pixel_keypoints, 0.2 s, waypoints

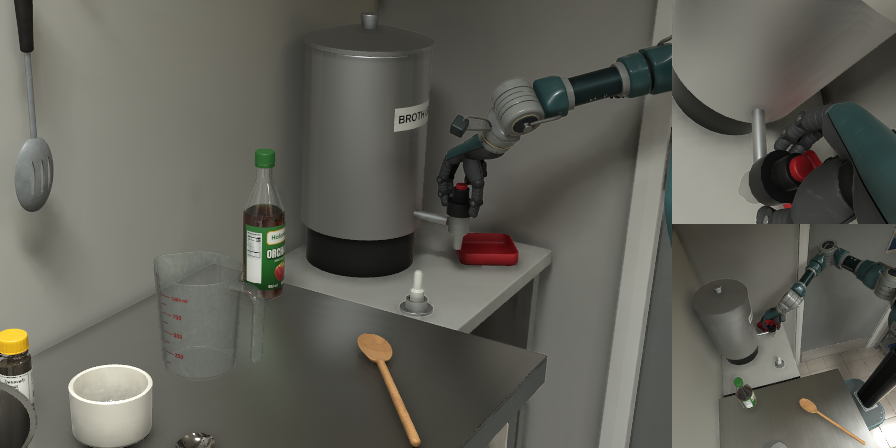R 217 -35 1942, -4 94 34, -52 -31 80, 51, tips 14 14 125, 24 80 125, 6 80 126, -10 42 56, -22 41 51. Base. Camera 776, 3 -94 -35

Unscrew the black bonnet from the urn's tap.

R629369500626479496620458504t501499500i500499500m500499500r500497505l501498506 B500500500
